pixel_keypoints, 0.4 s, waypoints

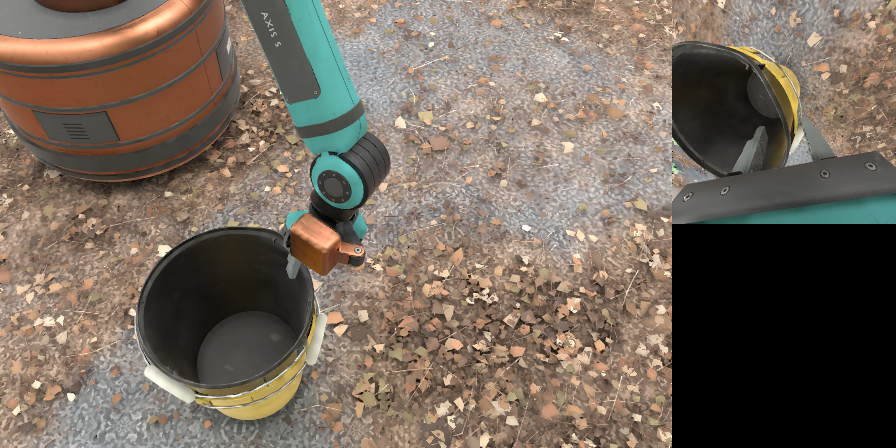R -43 69 841, -27 62 73, 90 -10 43, 48. Camera 1067, 0 -57 -82

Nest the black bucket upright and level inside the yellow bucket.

R499432404456519413498512416
